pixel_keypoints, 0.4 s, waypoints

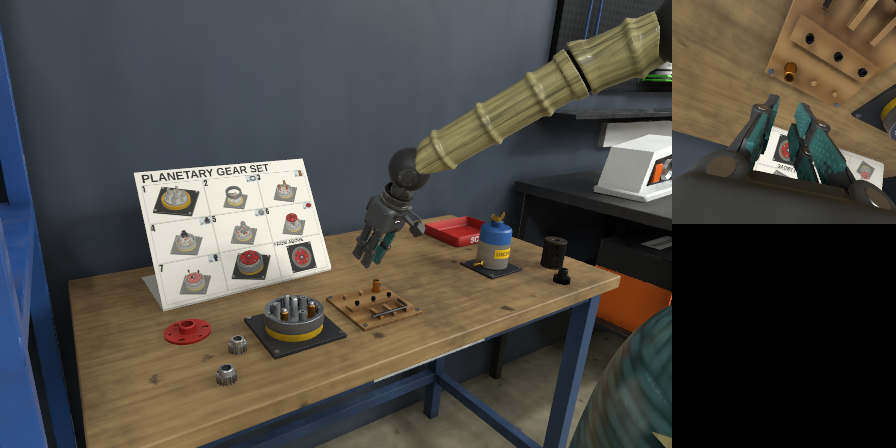R 74 67 1029, -31 76 57, -74 18 -65, 23. Base. Camera 473, 3 -95 -31

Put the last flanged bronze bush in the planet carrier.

R552486507539543507526549508 B500500500
